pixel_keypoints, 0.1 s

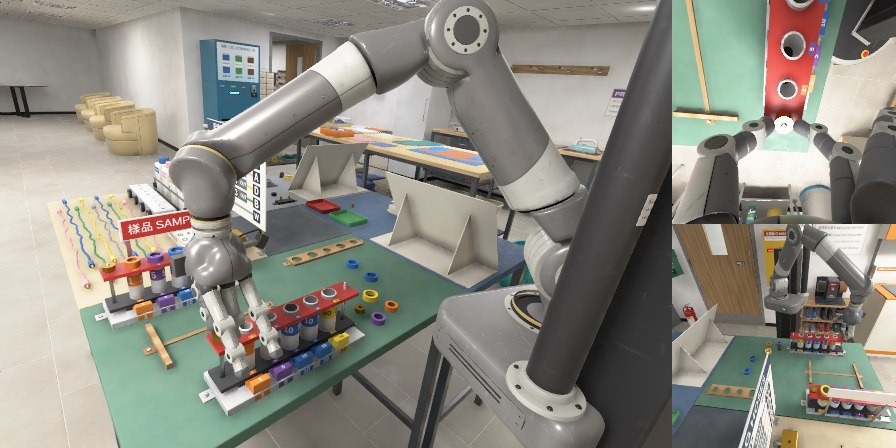R -201 177 606, -5 94 34, 70 28 -66, 24, tips 0 -25 176, 30 121 160, 0 23 178, -30 125 157. Base. Camera 1347, 8 -93 -37

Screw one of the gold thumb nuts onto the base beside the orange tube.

R379559499380646491388658507t500501500i500503497m500499500r500500501 B500500500
